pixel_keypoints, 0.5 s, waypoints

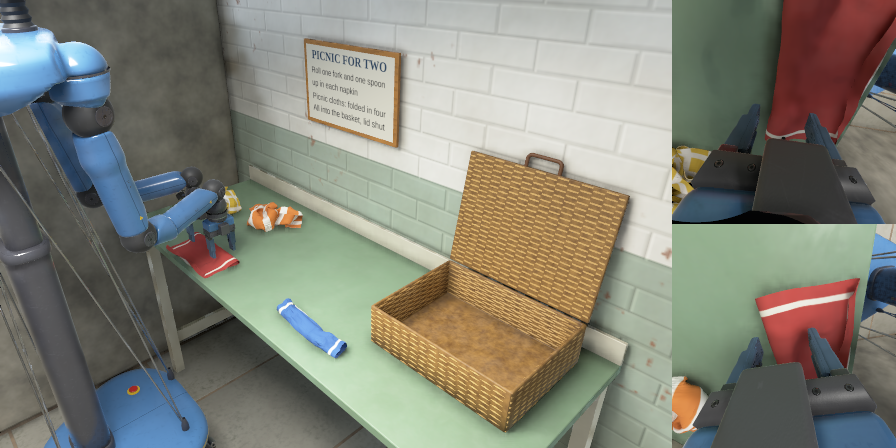R -391 90 1799, 3 89 46, -75 32 -57, 66. L -491 37 1904, 3 88 47, -75 32 -57, 66. Base. Camera 1772, -3 -88 -47

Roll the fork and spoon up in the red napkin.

R384500507397540506378551509 L362478506358527508376517504 B500500500
